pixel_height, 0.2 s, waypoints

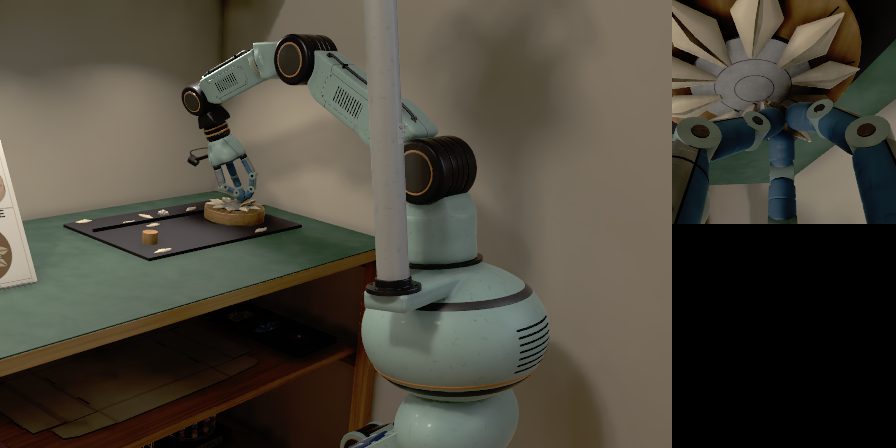R -185 451 1919, 42 91 5, 64 -34 69, 5, tips 0 -8 145, 11 4 146, -11 5 145. Base. Camera 518, 2 25 97, 100 -9 0

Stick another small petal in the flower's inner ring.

R242196061500500500495t500500500i495500498m505499498 B500500500
